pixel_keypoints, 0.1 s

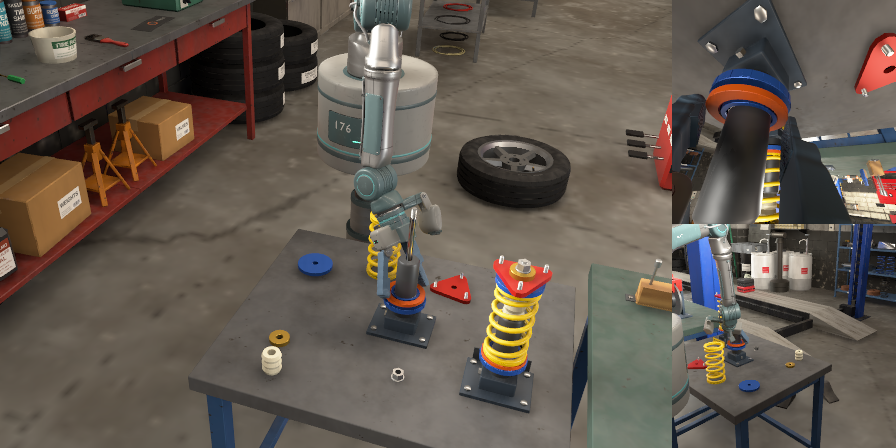R 190 131 1433, 41 91 1, 85 -38 37, 85. Base. Camera 972, 3 -85 -53

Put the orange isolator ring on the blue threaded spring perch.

R561514502566601503599575500 B500500500
